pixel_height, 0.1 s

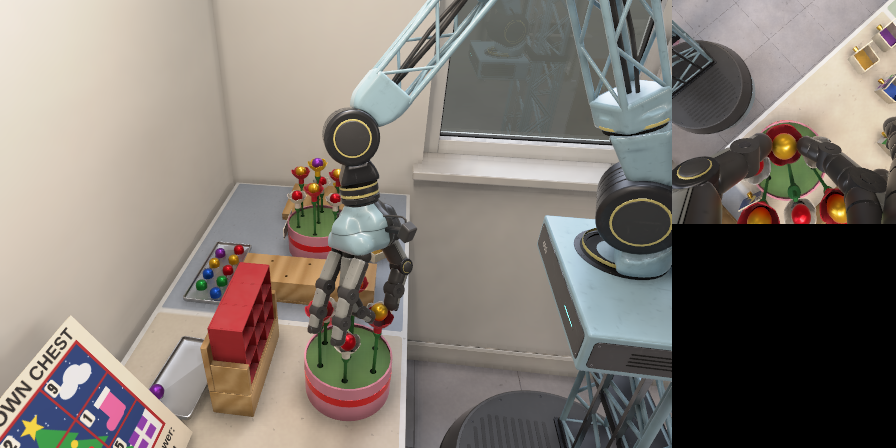R 73 548 603, 18 94 -29, -80 -3 -60, 25, tips 0 -25 176, 30 107 170, 0 24 179, -30 108 169. Base. Camera 786, 0 54 84, 100 0 0

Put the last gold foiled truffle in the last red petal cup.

R378303239500500500501t500499500i500500500m500500500r500500500 B500500500
